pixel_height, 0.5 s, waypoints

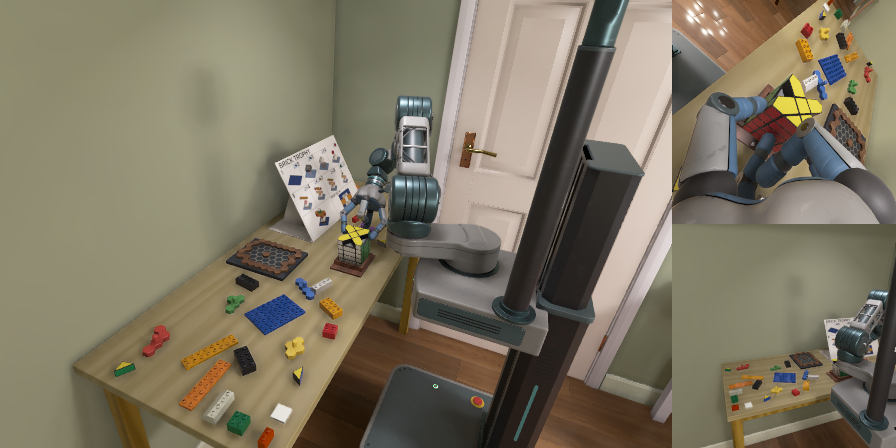R 96 603 1086, -29 66 -69, -92 2 40, 72, tips 0 -44 159, -23 0 98, 0 48 159, -30 0 157. Base. Camera 701, 2 47 88, 100 -4 0

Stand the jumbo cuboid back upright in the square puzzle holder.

R358230099489501506486t500510498i500500500m500487497r501500500 B500500500
